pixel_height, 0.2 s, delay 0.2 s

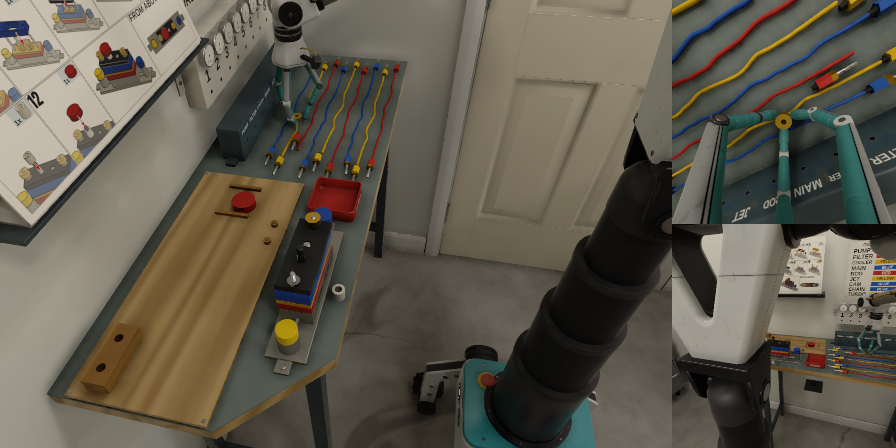R -116 658 1009, 0 100 0, -96 0 -29, 23, tips 0 -18 199, 15 9 200, -15 9 200. Base. Camera 663, -2 72 69, 100 3 0

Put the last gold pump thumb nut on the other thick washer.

R295113020500493500482t500510497i486492495m513492495 B500500500
